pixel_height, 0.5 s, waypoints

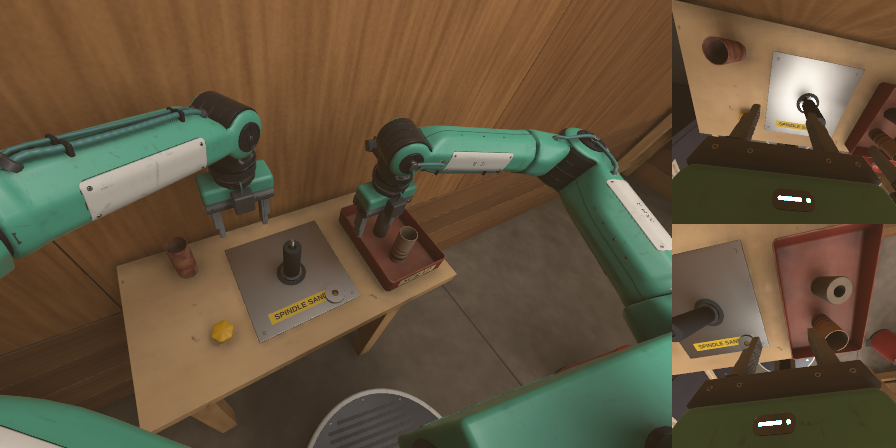R 148 499 410, 0 100 2, 87 -1 49, 68. L -113 459 354, 1 100 0, 88 -1 48, 68. Base. Camera 638, 10 77 63, 99 -13 0

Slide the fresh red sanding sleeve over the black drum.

R337281063500500500500 L174233138500500501500 B500500500
